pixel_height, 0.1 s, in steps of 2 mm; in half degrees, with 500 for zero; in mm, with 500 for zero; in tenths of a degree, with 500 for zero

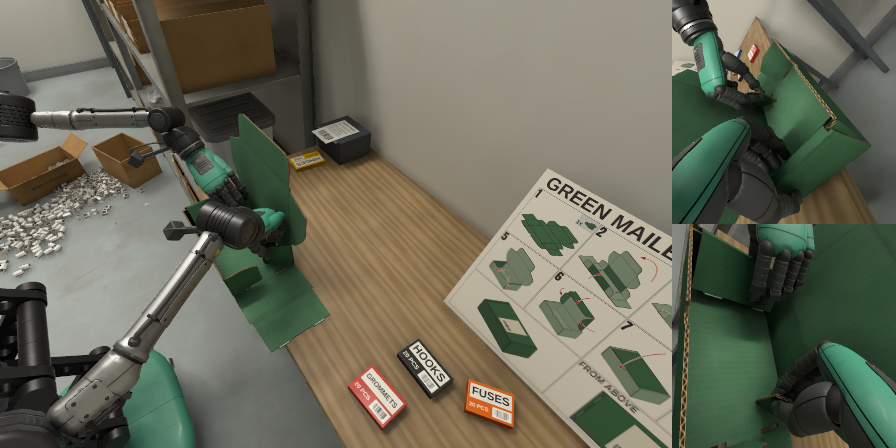R -139 548 457, 15 99 3, 4 -4 100, 0, tips 15 39 124, 21 50 124, 6 50 125, -11 43 56, -22 42 51. L -251 552 598, 26 95 14, -59 4 81, 35, tips 15 -23 124, 21 -74 125, 4 -72 125, -12 -70 121, -27 -72 109. Base. Camera 1394, 1 72 70, 100 -1 0

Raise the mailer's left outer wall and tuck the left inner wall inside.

R266252419499500502500t509529485i499487494m498483489r500500500l501499501 L228207416506500502483t500493499i500504500m500501500r500501500l500501500 B500500500
